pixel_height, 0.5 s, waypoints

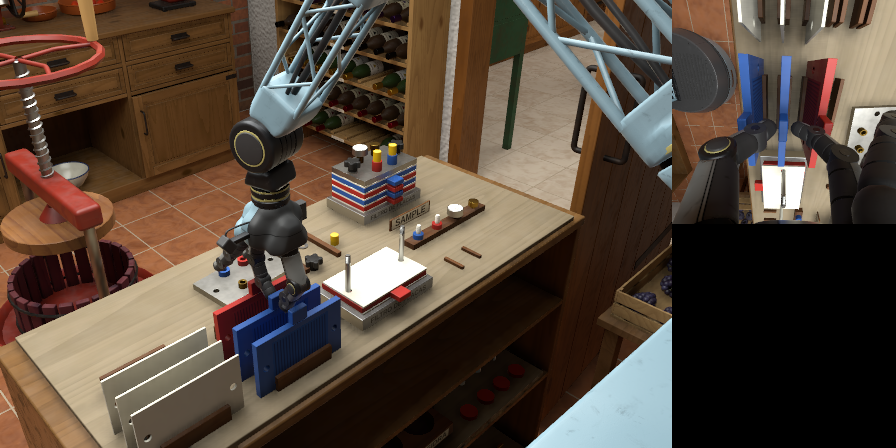R -104 663 895, 0 100 0, -68 0 73, 19, tips 0 -23 176, 30 123 158, 0 20 178, -30 123 159. Base. Camera 810, 0 51 86, 100 1 0

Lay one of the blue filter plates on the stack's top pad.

R277295142500500500490t500506500i500502498m500495500r500503497 B500500500
